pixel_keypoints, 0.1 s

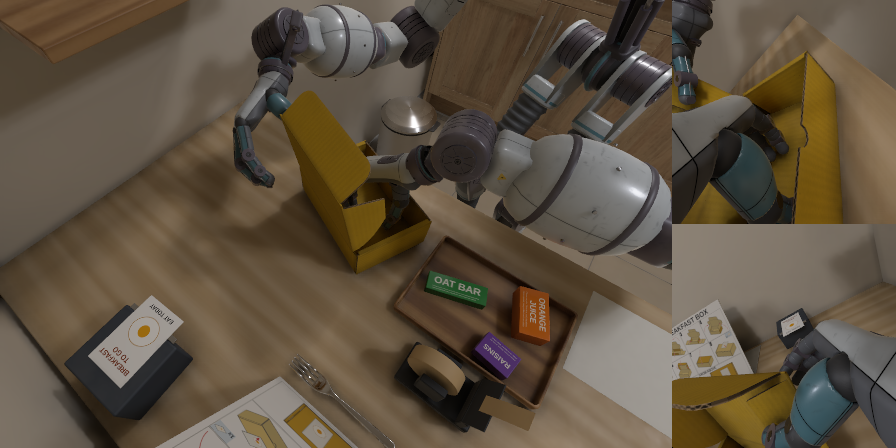R -85 -103 604, 50 87 2, -83 49 -26, 66, tips 22 13 153, 30 100 155, 6 100 155. L 67 -25 706, -15 70 70, 85 46 -27, 63, tips 21 -16 153, 30 -99 155, 6 -99 154. Base. Camera 1381, 0 -55 -84

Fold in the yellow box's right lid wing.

R414322502468398500427427503t501505501i501501500m500499500 L544416519550500513513473518t501501500i502489500m500501500 B500500500
